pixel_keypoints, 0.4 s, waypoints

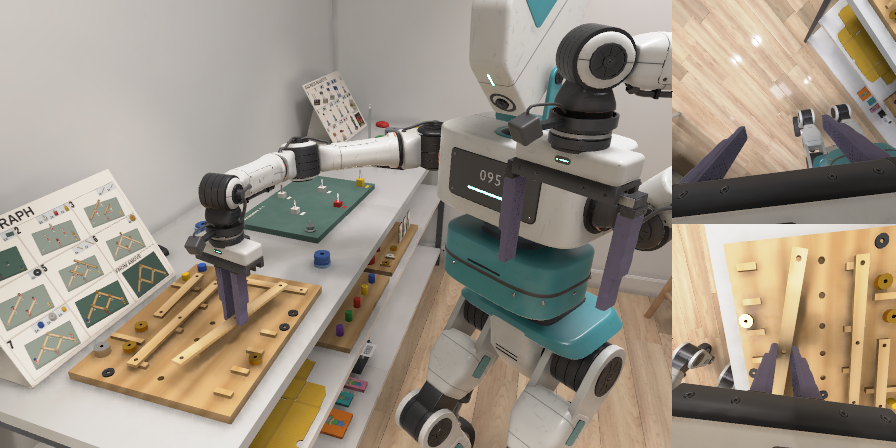R -195 177 1003, 2 90 43, -84 -22 50, 21. L 271 61 643, 2 90 43, -57 -34 75, 128. Base. Camera 1442, -2 -90 -43

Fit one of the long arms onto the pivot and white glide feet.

R400511520409594522404588515 L732436500 B500500500
